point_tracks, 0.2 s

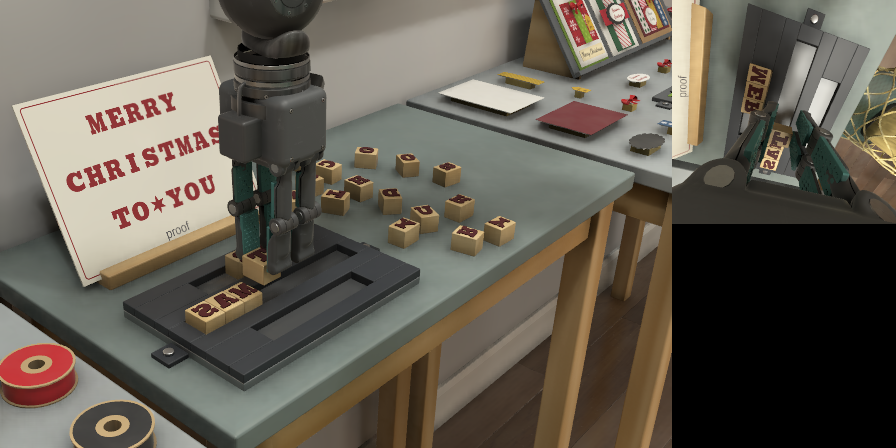R -56 14 789, -2 89 45, 75 31 -58, 27. Camera 1195, 2 -89 -45
0: (271.7, 114.2, 0.735)
1: (256.0, 230.6, 0.803)
2: (292.3, 247.1, 0.775)

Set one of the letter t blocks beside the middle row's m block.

0: (272.3, 117.1, 0.736)
1: (266.6, 237.8, 0.796)
2: (282.2, 244.8, 0.784)
